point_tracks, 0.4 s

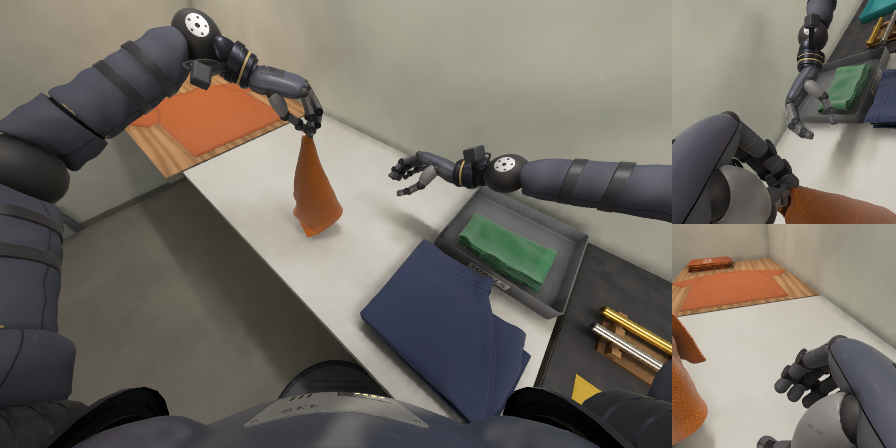R 159 -105 575, -70 44 56, -20 -88 43, 40, tips 15 19 124, 21 74 125, 4 75 125, -12 75 122, -28 77 109. L -64 -197 479, 30 58 76, -95 22 21, 0, tips 9 -50 120, 19 -53 125, 2 -60 126, -12 -49 122, -27 -51 109. Base. Head 0 52. Camera 564, 0 -62 -78
0: (442.5, 153.1, 0.507)
1: (401.0, 191.5, 0.562)
2: (393.4, 172.8, 0.588)
3: (0.015, 0.019, 0.124)
4: (0.021, 0.074, 0.125)
5: (0.004, 0.075, 0.125)
6: (-0.012, 0.075, 0.122)
7: (-0.028, 0.077, 0.109)
10: (277.7, 69.3, 0.388)
11: (300.9, 132.4, 0.481)
12: (309.5, 129.6, 0.477)
13: (0.009, -0.050, 0.120)
14: (0.019, -0.053, 0.125)
15: (0.002, -0.060, 0.126)
16: (-0.012, -0.049, 0.122)
17: (-0.027, -0.051, 0.109)
base: (0.000, 0.000, 0.000)
head: (0.000, 0.901)

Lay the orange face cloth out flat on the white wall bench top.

0: (431.8, 154.6, 0.529)
1: (390.4, 189.4, 0.575)
2: (384.6, 172.2, 0.605)
3: (0.015, 0.019, 0.125)
5: (0.004, 0.074, 0.125)
10: (277.9, 69.1, 0.388)
11: (299.4, 134.0, 0.478)
12: (307.8, 132.7, 0.471)
13: (0.019, -0.072, 0.107)
14: (0.020, -0.036, 0.116)
15: (0.004, -0.046, 0.120)
